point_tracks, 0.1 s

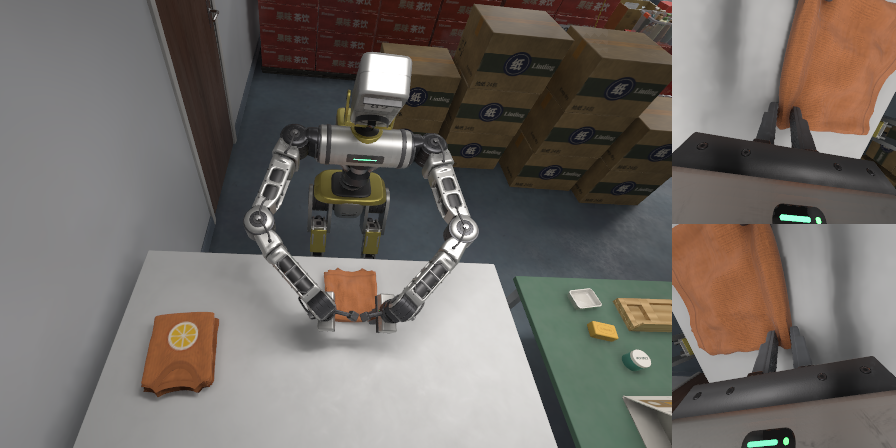R -17 299 1118, 11 39 91, 0 92 -39, 19. L 121 308 1130, -30 37 88, 1 -92 39, 19. Base. Camera 1892, 10 -61 -78
0: (324.6, 309.4, 1.008)
1: (329.7, 309.2, 1.125)
2: (329.6, 321.5, 1.110)
10: (387.8, 311.4, 1.025)
11: (371.6, 310.8, 1.138)
12: (372.0, 322.9, 1.123)
base: (0.000, 0.000, 0.000)

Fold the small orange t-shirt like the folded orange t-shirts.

0: (324.7, 310.2, 1.007)
1: (329.9, 308.4, 1.126)
2: (329.7, 323.6, 1.107)
10: (388.1, 311.5, 1.025)
11: (371.8, 309.5, 1.139)
12: (372.3, 324.5, 1.120)
